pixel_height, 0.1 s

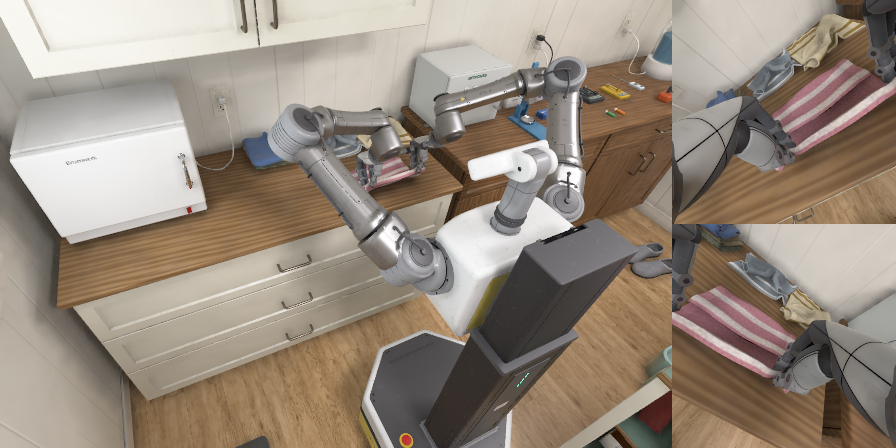R 310 845 1135, 3 100 -6, -42 6 91, 0, tips 17 40 135, 25 56 136, 6 56 136, -11 52 132. L 140 846 1052, 3 100 -6, 42 -7 -91, 0, tips 17 -39 135, 25 -55 136, 6 -55 136, -11 -51 131. Base. Camera 1375, 2 71 71, 100 -3 0

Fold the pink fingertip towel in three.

R413162537493500497499t502517494i498491496m500495498r500501500 L367175537493500497500t502483494i497510496m500505498r500500500 B500500500
